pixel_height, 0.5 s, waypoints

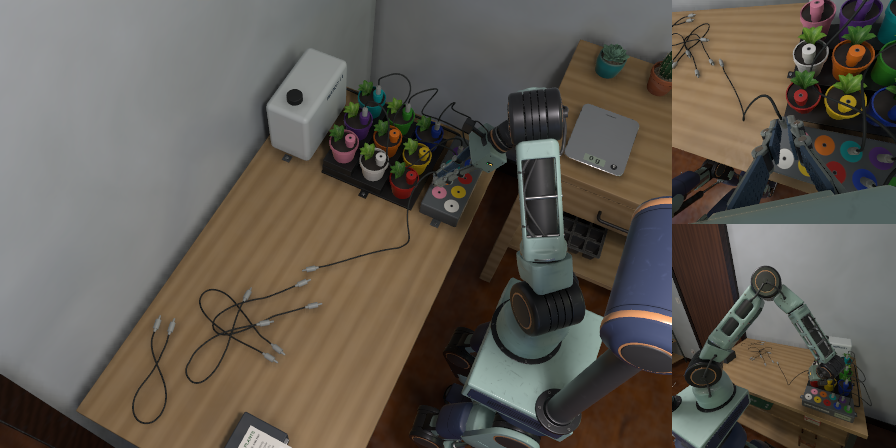R 279 1364 917, -60 80 -2, 1 4 100, 12. Base. Camera 1511, 0 87 50, 100 0 0

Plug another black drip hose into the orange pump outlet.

R454167102503525504488 B500500500
